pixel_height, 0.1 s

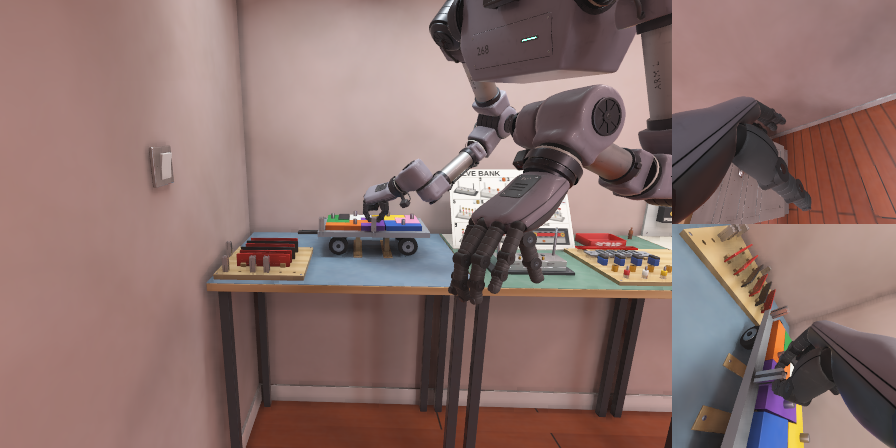R 121 297 1253, -2 85 52, -96 -16 24, 4, tips 15 32 124, 21 57 125, 5 45 62, -12 43 56, -28 40 51. L 206 193 467, 5 100 -8, 95 -2 32, 96, tips 15 12 123, 26 -105 124, 5 -106 125, -16 -106 122, -40 -102 103. Base. Camera 415, 0 24 97, 100 0 0

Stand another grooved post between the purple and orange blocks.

R373218116500500500496t502508498i499492497m500500500r500500500l500500500 L498280222 B500500500
